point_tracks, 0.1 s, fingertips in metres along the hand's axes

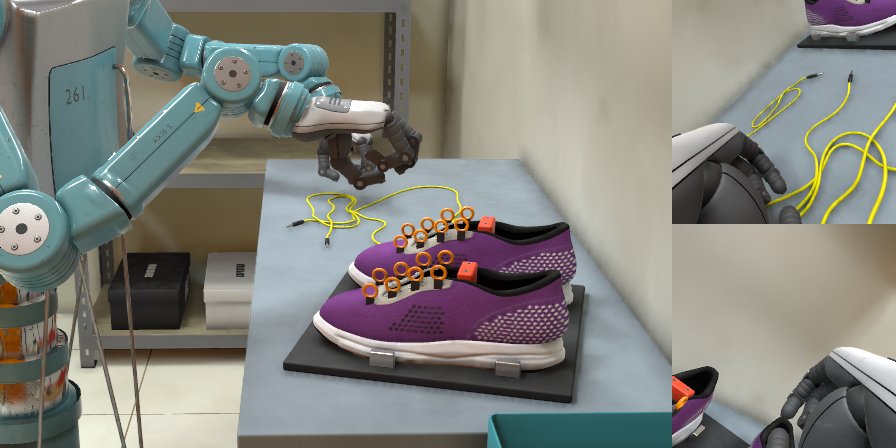R 68 -50 1311, 49 79 36, 86 -38 -34, 4, tips 18 33 106, 18 61 108, 6 43 75. L 12 -65 1880, -10 99 13, -90 -15 41, 7, tips 17 -31 106, 18 -63 108, 7 -43 74. Base. Camera 555, 1 -95 -31
0: (343.2, 94.3, 1.267)
1: (383.8, 184.1, 1.315)
2: (402.1, 176.0, 1.307)
3 thumb: (0.018, 0.033, 0.106)
4 index: (0.018, 0.061, 0.108)
5 middle: (0.006, 0.043, 0.075)
10: (349.9, 112.7, 1.864)
11: (335.3, 183.0, 1.885)
12: (349.6, 185.1, 1.874)
13 thumb: (0.017, -0.031, 0.106)
14 index: (0.018, -0.063, 0.108)
15 middle: (0.007, -0.043, 0.074)
base: (0.000, 0.000, 0.000)

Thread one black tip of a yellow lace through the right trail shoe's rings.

0: (361.4, 97.7, 1.275)
1: (411.5, 180.6, 1.323)
2: (428.6, 170.7, 1.314)
3 thumb: (0.017, 0.032, 0.106)
4 index: (0.017, 0.061, 0.108)
5 middle: (0.007, 0.043, 0.074)
10: (356.0, 118.2, 1.819)
11: (342.7, 190.9, 1.836)
12: (358.5, 192.4, 1.829)
13 thumb: (0.018, -0.031, 0.107)
15 middle: (0.007, -0.044, 0.075)
